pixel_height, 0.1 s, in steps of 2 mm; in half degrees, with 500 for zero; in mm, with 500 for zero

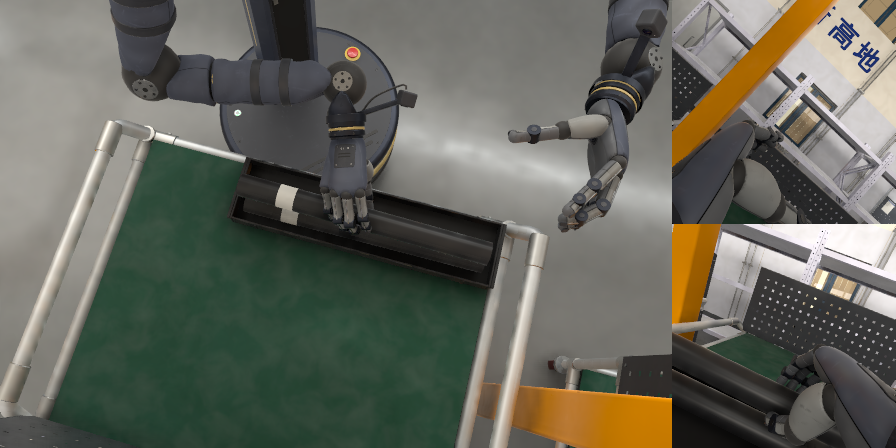R 48 968 252, 22 81 -54, -20 -51 -84, 34, tips 16 20 125, 21 69 125, 3 70 125, -13 69 121, -27 68 110. L 242 657 224, -93 -2 -37, -36 27 89, 96, tips 15 12 123, 21 -106 124, 4 -106 125, -13 -107 122, -28 -104 102. Camera 1865, 0 97 24, 100 0 0

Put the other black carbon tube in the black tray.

R372204446499500500485t498520496i500490498m500495498r501497500l501498500 L543171604500500500500
